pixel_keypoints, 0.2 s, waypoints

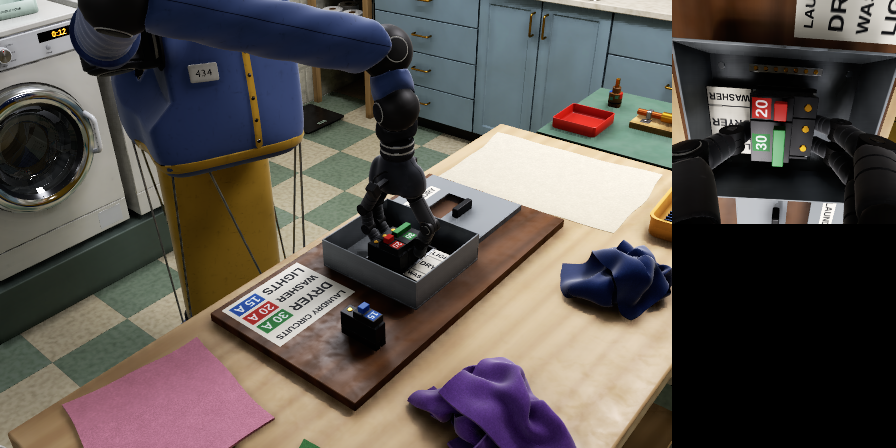R 117 28 1336, 6 84 53, -74 -32 59, 69, tips 0 -49 176, 15 43 178, -15 43 178. Base. Camera 808, -5 -85 -53

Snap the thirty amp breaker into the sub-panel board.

R560440501577533504546513497t500530494i500476495m500476495 B500500500
